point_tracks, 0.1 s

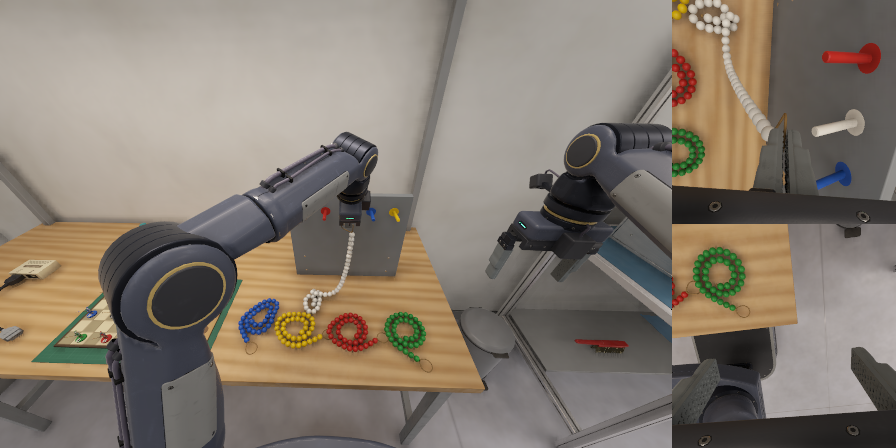R 352 90 415, 0 81 59, 100 4 -5, 110. L 33 -5 590, 1 51 86, 3 -86 51, 2. Base. Camera 671, 0 -81 -59
0: (563.8, 218.2, 0.345)
1: (488.8, 269.7, 0.419)
2: (561.7, 272.9, 0.412)
10: (349.5, 192.3, 0.487)
11: (347.5, 217.4, 0.596)
12: (347.4, 224.7, 0.585)
base: (0.000, 0.000, 0.000)

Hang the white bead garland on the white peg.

0: (563.9, 218.3, 0.345)
1: (488.8, 269.8, 0.418)
2: (561.8, 273.0, 0.412)
10: (349.5, 192.3, 0.487)
11: (347.5, 217.8, 0.595)
12: (347.4, 224.3, 0.585)
